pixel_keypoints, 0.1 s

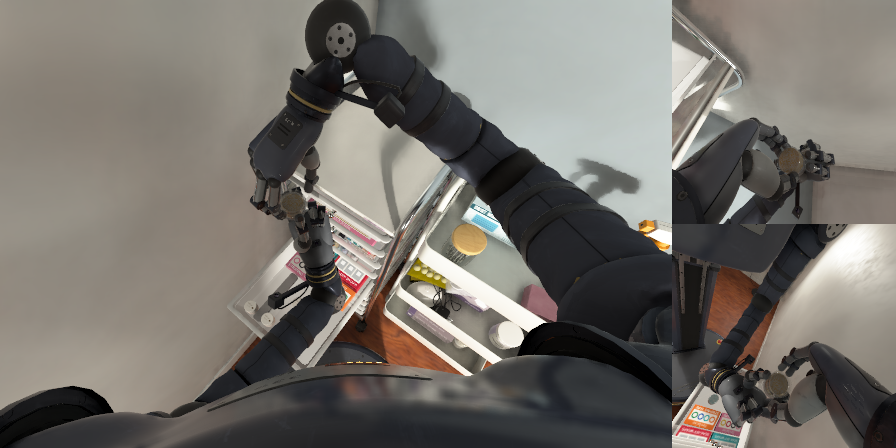R -66 -41 461, -1 48 88, -73 60 -34, 46, tips 15 17 124, 24 78 126, 6 77 125, -10 41 66, -22 40 59. L -64 -27 484, 0 -48 -88, 33 83 -45, 29, tips 17 -23 124, 23 -70 126, 6 -65 125, -10 -43 55, -22 -42 50. Camera 1423, 0 -48 -88

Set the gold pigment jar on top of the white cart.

R447376501472443499441476502t500499500i500498499m500500500r500500499l500500499 L467522500463487507457461493t501470490i498520494m500508497r500501500l500500500
